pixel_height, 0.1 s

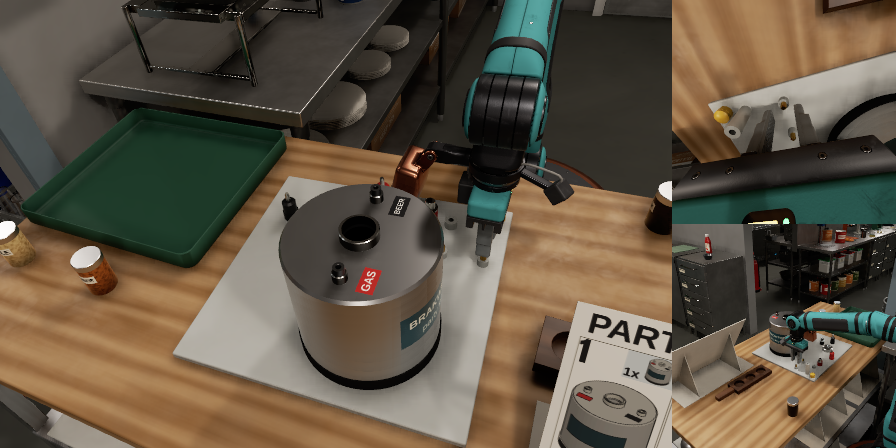R 161 587 538, 0 100 0, -39 0 -92, 29. Base. Camera 652, -8 70 71, 99 11 0

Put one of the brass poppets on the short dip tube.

R485242060
